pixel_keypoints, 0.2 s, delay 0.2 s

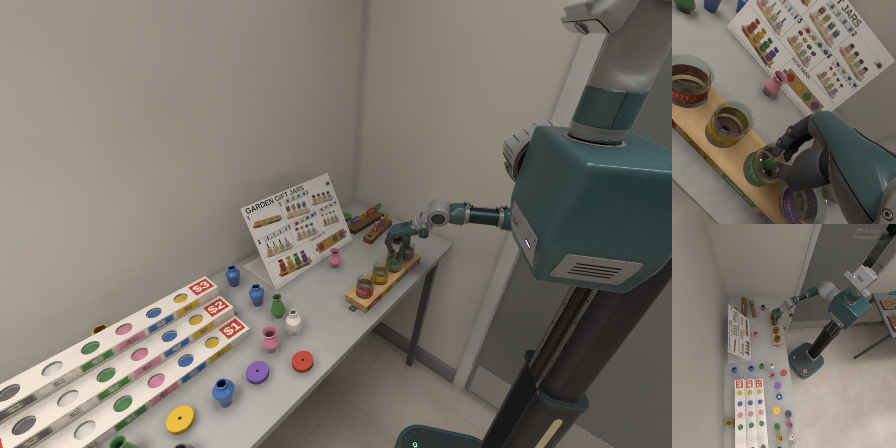R 213 101 1141, -5 83 56, -89 -29 34, 5, tips 15 37 124, 24 56 125, 6 58 125, -10 42 56, -22 42 51. Base. Camera 780, 3 -85 -53

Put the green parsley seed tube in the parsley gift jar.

R564502503560545505556542501t501513496i498493498m500493497r500500500l501499500 B500500500
